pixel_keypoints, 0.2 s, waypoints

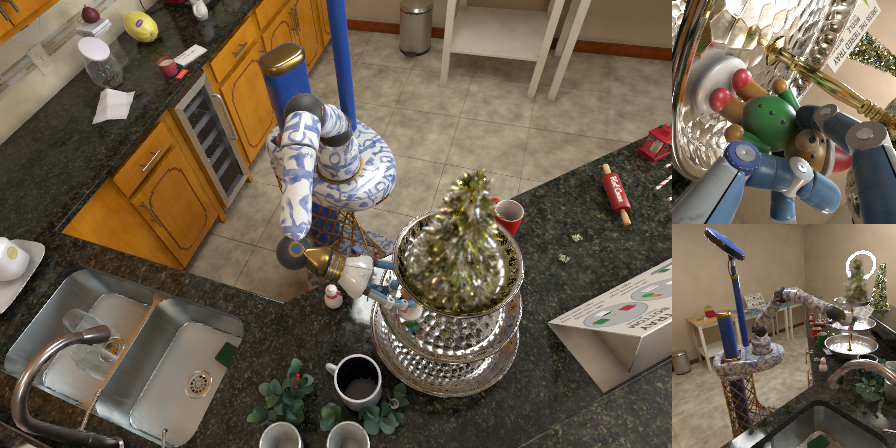R 147 147 898, 92 36 12, 28 -43 -86, 30, tips 0 28 102, 18 8 149, -19 9 149. Base. Camera 1110, -12 -58 -81

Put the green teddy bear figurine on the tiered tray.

R516573500563608503575596496t500500499i504502500m496503500 B500500500
